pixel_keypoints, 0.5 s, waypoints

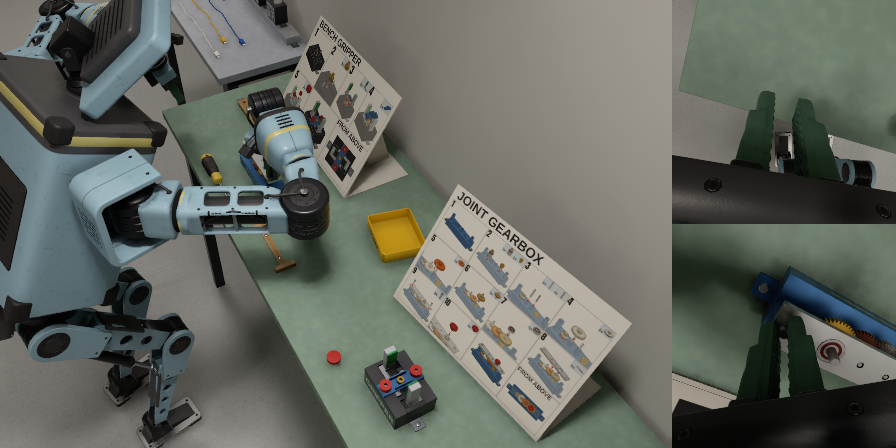R -155 -125 1609, 0 67 74, -94 -26 24, 8. L -432 -351 1777, 26 52 81, 54 62 -57, 15. Base. Camera 1184, 0 -68 -74

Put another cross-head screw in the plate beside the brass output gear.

R434367500438427498438419502 L321260500 B500500500
